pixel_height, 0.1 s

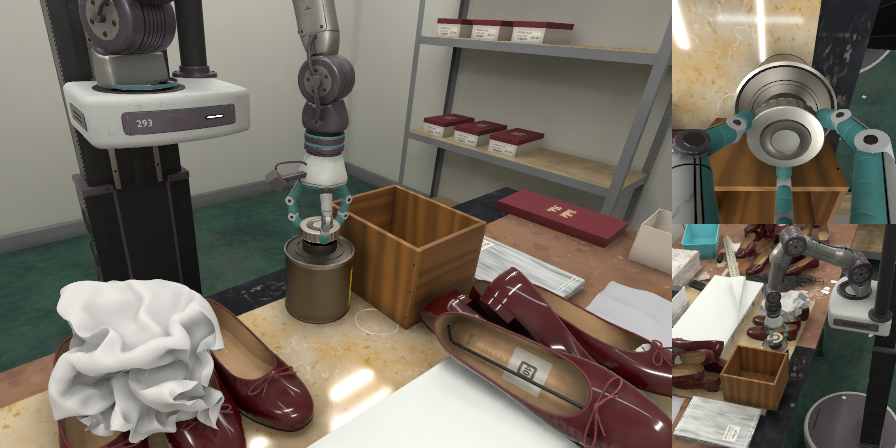R -11 301 602, -1 100 0, -18 0 98, 58, tips 0 -34 122, 32 18 123, -31 18 122. Camera 455, 2 44 90, 100 -5 0

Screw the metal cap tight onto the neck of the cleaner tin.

R320229148500500500485t500532486i460477476m540480478
